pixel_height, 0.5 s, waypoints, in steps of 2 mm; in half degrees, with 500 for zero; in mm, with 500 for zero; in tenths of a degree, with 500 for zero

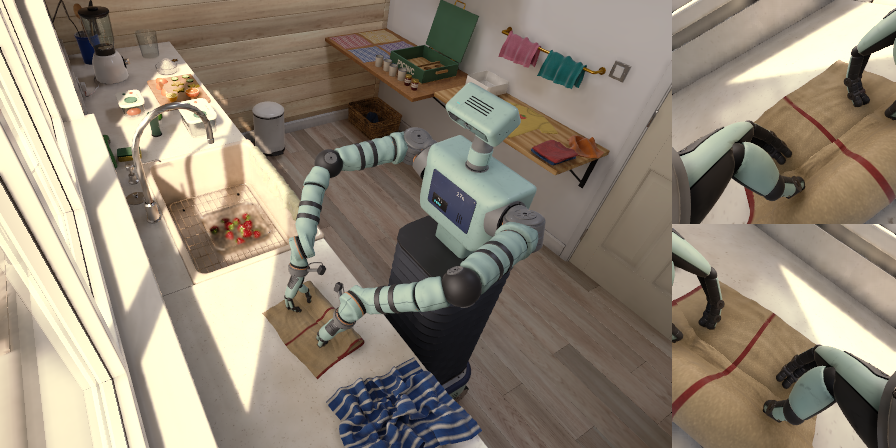R -40 1130 865, 42 91 0, -74 35 -57, 27, tips 13 20 104, 17 59 105, 4 59 106. L 43 1129 756, 10 91 41, 74 -34 57, 28, tips 13 -19 105, 18 -59 105, 4 -60 105. Base. Camera 2063, 4 67 74, 100 -6 0

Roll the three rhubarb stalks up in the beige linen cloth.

R298301479497496512500t500500500i500500500m500500500 L326332479489500505501t500500500i500499500m500500500 B500500500
